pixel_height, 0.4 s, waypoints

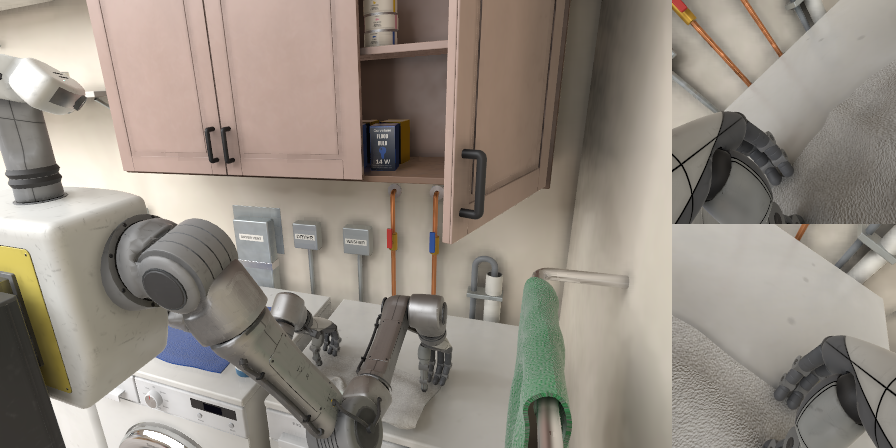R 193 728 878, -16 96 -24, 54 29 79, 39, tips 14 23 134, 25 78 135, 6 79 135, -11 79 131. L -68 735 1011, 2 100 3, -63 3 -78, 39, tips 14 -23 134, 24 -79 135, 7 -79 135, -12 -79 132. Camera 754, -2 32 95, 100 5 0

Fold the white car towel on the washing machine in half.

R427382022500500500501t500500500i501501501m501500501r500500500 L325356015500500500501t500500500i500500500m500499500r500499500
